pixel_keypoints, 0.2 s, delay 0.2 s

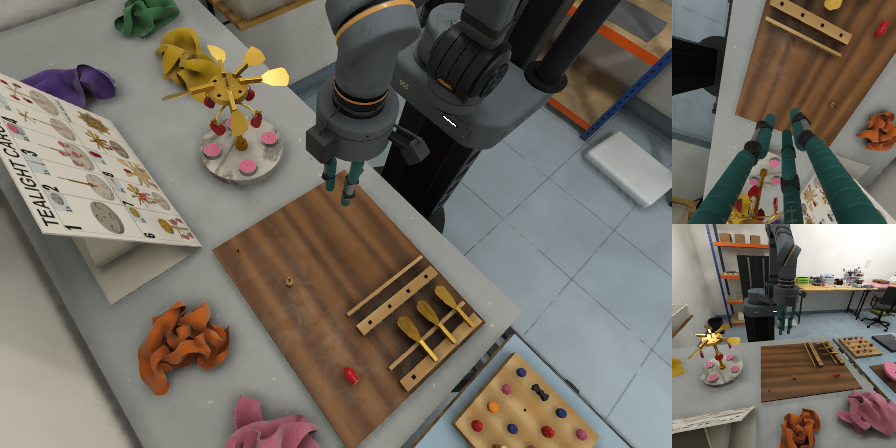R 11 -61 601, -8 44 89, 23 88 -42, 28. Base. Camera 700, 8 -45 -89

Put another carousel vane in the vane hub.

R558482498533516494551550501
